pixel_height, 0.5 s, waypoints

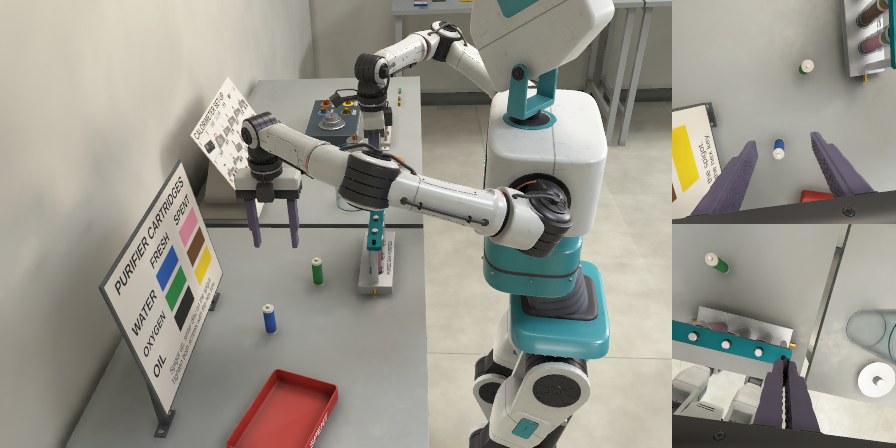R 48 777 1410, 0 100 0, 0 0 100, 4. L -176 790 1146, 0 100 0, 99 0 -11, 70. Base. Camera 995, -3 55 83, 100 6 0

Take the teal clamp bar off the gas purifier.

R375168218500633500496 L275239205 B500500500
